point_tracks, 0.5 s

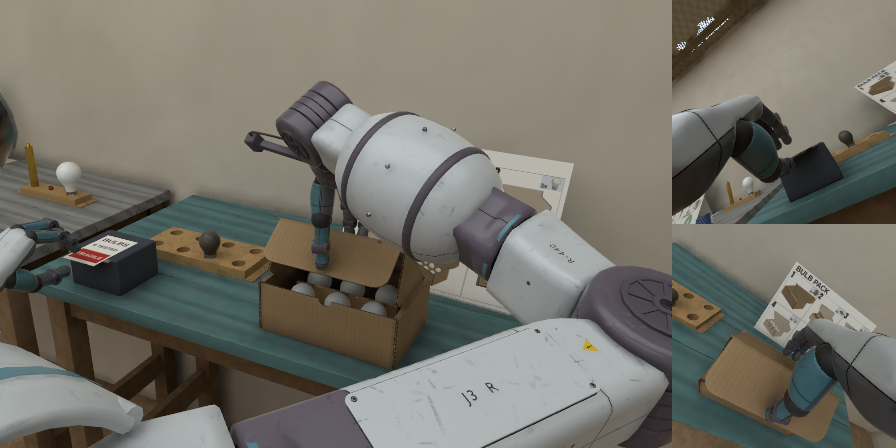R 5 30 940, -2 91 41, 44 -36 82, 96, tips 21 -1 153, 29 116 154, 6 116 154. L -486 61 1047, 35 8 93, -19 98 -1, 24, tips 22 -36 153, 34 -80 154, 9 -81 154. Base. Camera 561, 3 -92 -38
0: (339.8, 170.3, 0.891)
1: (321.6, 256.2, 0.892)
2: (353.2, 228.2, 0.988)
3: (0.021, -0.001, 0.153)
4: (0.029, 0.116, 0.154)
5: (0.006, 0.116, 0.154)
10: (3.5, 255.5, 0.935)
11: (60.3, 269.3, 1.047)
12: (65.1, 245.0, 1.047)
13: (0.022, -0.036, 0.153)
14: (0.034, -0.080, 0.154)
15: (0.009, -0.081, 0.154)
base: (0.000, 0.000, 0.000)

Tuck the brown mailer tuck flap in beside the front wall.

0: (349.3, 177.7, 0.930)
1: (329.7, 257.9, 0.922)
2: (356.1, 240.0, 1.012)
3: (0.021, 0.001, 0.153)
10: (23.3, 256.4, 0.965)
11: (77.5, 266.7, 1.077)
12: (80.9, 249.4, 1.077)
13: (0.022, -0.044, 0.150)
14: (0.033, -0.075, 0.153)
15: (0.008, -0.076, 0.153)
